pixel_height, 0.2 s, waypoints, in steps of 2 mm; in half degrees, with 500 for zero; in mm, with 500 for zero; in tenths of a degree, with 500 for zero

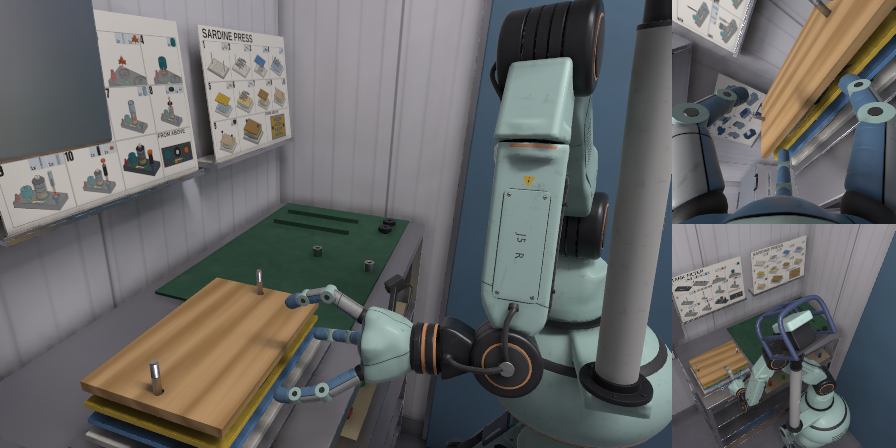R -33 345 473, -93 17 32, 16 98 -6, 118, tips 0 -52 146, 65 36 148, -65 37 148. Base. Camera 1381, 1 36 93, 100 -4 0

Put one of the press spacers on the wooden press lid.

R310324526487508500492t500498500i491497499m509496499
